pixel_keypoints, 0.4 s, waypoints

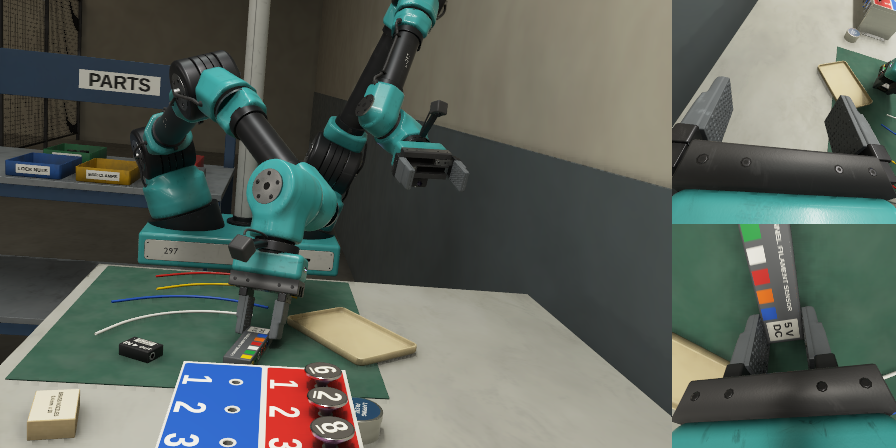R -103 140 882, -16 97 -16, -98 -14 13, 35. L 177 -81 1158, 23 51 -83, -96 -2 -28, 94. Camera 347, 10 -97 -20

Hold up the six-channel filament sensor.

R438512498430643501415640496 L577387498565432504625430493
